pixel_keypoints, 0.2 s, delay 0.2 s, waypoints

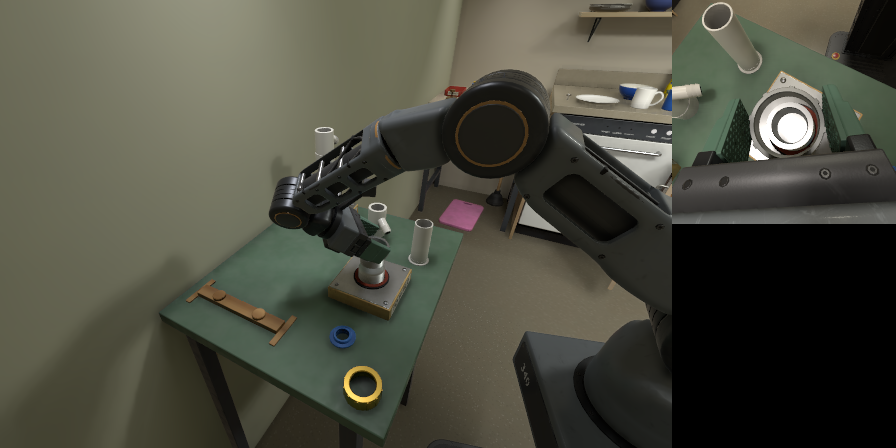R 77 36 649, 81 39 43, 18 54 -82, 66. Camera 513, -1 -83 -55

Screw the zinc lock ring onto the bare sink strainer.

R489498510533516505543552514
